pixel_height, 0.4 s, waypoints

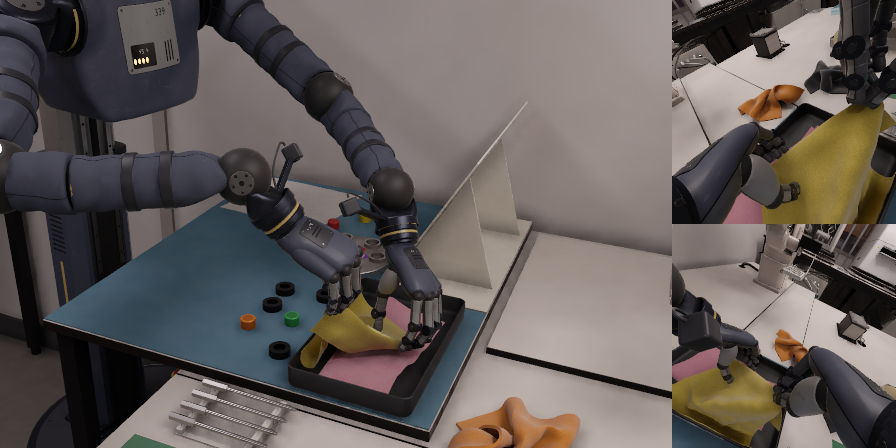R 17 525 920, 14 96 24, 92 -4 -40, 0, tips 15 38 125, 21 48 125, 3 47 125, -13 47 122, -27 49 109. L 98 627 983, -28 95 -16, -65 -6 76, 44, tips 15 -17 125, 21 -76 126, 4 -76 125, -13 -76 122, -28 -78 110. Base. Camera 670, 1 41 91, 100 -2 0

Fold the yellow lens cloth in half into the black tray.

R340294145500500500501t500506498i500496499m500498499r500501500l500500500 L392333042500500500500t500500500i500500500m500500500r500500500l500500500 B500500500
